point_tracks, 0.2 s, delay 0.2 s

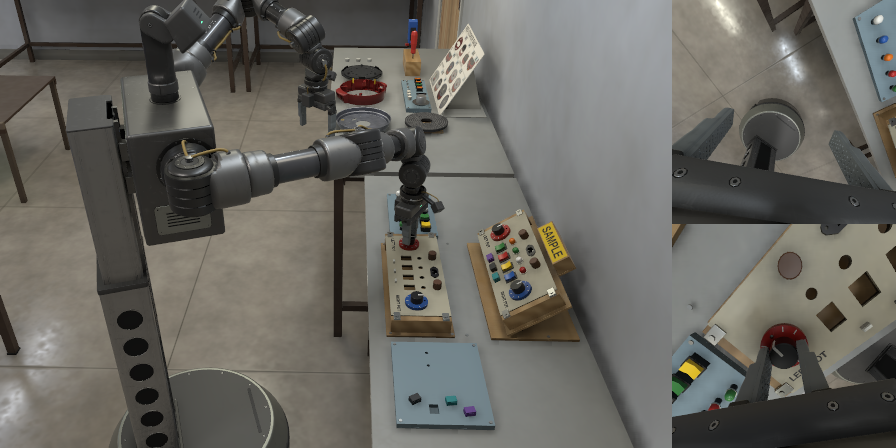R 202 35 1775, 0 84 55, -53 46 -71, 29. L -56 -288 1915, 0 84 55, 71 38 -59, 110. Camera 1069, 0 -84 -54
0: (411.4, 198.3, 1.709)
1: (412.6, 231.6, 1.792)
2: (404.5, 240.1, 1.757)
10: (315.4, 87.4, 1.850)
11: (331.6, 132.5, 1.877)
12: (301.1, 119.6, 1.953)

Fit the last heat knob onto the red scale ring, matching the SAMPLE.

0: (410.9, 203.4, 1.717)
1: (409.9, 238.7, 1.790)
2: (406.4, 242.4, 1.775)
10: (315.9, 87.6, 1.850)
11: (332.0, 132.8, 1.877)
12: (301.5, 119.8, 1.954)
